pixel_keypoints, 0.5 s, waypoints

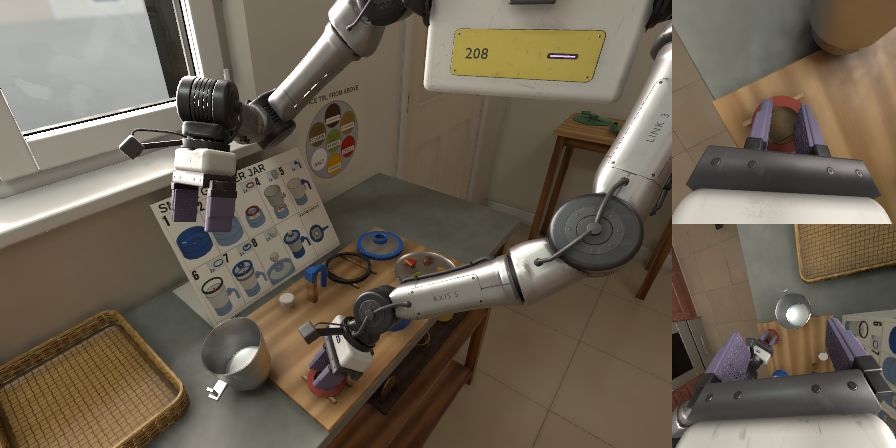R -207 -8 586, -11 99 10, -73 -15 66, 94. L -24 275 703, -57 76 31, -23 -51 83, 29. Base. Camera 645, -3 -85 -53

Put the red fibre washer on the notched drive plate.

L541619501498665512504702501 B500500500
